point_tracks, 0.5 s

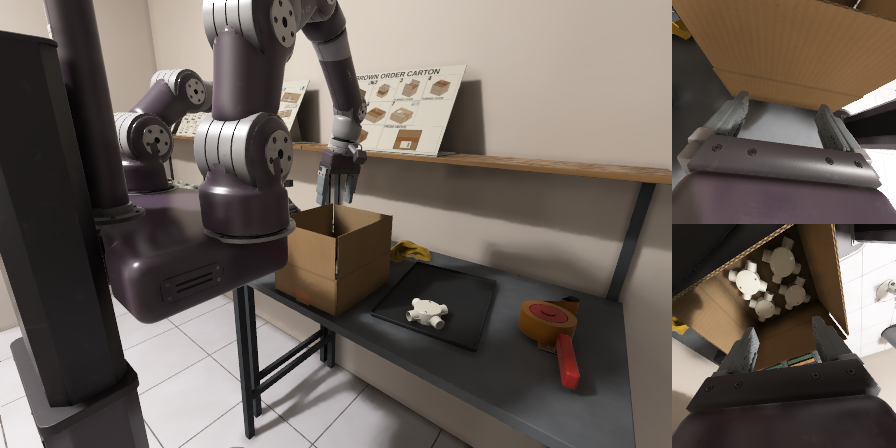R -3 -66 823, -16 91 38, -81 10 -58, 76. L -128 27 1002, 58 77 -26, -63 22 -74, 94. Base. Camera 456, 2 -95 -30
0: (341.7, 152.0, 0.777)
1: (348.2, 196.7, 0.851)
2: (318.5, 198.8, 0.795)
10: (274.8, 203.0, 1.033)
11: (281.3, 235.9, 0.959)
12: (307.3, 227.2, 1.044)
base: (0.000, 0.000, 0.000)

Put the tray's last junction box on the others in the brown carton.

0: (392.0, 166.7, 0.739)
1: (401.7, 217.2, 0.782)
2: (364.3, 213.9, 0.765)
10: (274.9, 203.0, 1.033)
11: (281.4, 235.9, 0.959)
12: (307.4, 227.2, 1.044)
